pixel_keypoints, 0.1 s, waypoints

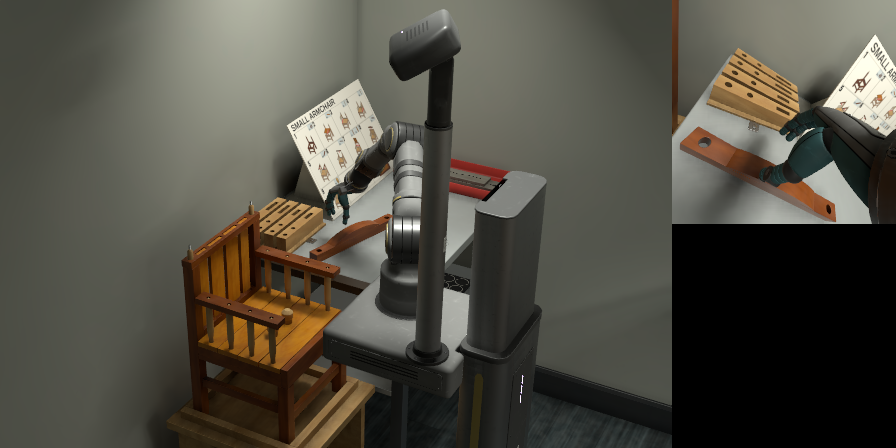R 5 -22 2945, -6 90 42, -58 -38 72, 52, tips 13 7 105, 18 72 105, 3 72 105. Base. Camera 1782, 0 -88 -47

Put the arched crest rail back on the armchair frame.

R516429510528496512506481511t500500500i500500500m500499500 B500500500
